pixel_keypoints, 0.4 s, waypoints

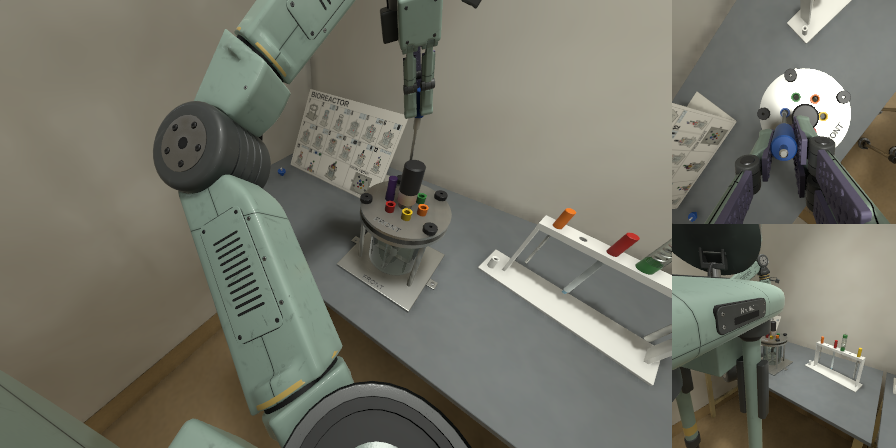R 139 -210 429, 25 63 74, -6 77 -63, 17. Base. Head 22 45. Camera 1351, 0 -71 -70

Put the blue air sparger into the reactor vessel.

R580193526579316505581324530 B500500500
